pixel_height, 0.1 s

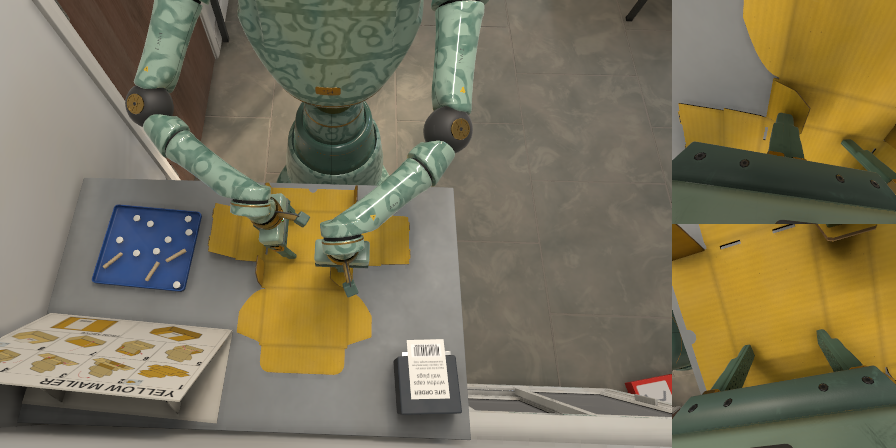R -112 1012 378, 31 95 -1, -4 0 -100, 88. L 6 989 294, 0 100 1, -100 0 4, 0. Base. Camera 1029, -1 93 37, 100 1 0

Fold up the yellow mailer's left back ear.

R292236003500500500500 L337269015500500500501 B500500500
